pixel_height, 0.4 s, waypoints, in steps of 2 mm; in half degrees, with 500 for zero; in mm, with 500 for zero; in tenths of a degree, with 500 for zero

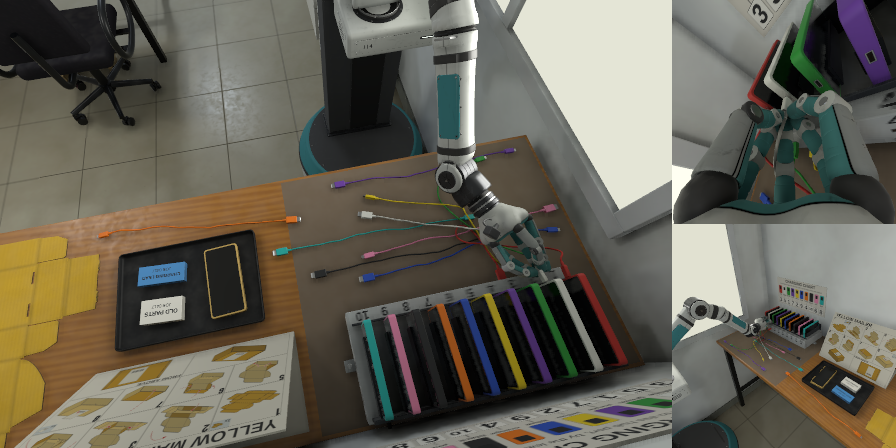R 399 681 190, 60 14 -79, 6 97 22, 0, tips 0 -8 143, 19 -7 140, 11 2 147, 2 2 148, -7 -2 150. Base. Camera 1599, -2 92 39, 100 2 0

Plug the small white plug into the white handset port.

R543271460500499500525t500514491i487504493m474478476r517472475l536512473 B500500500
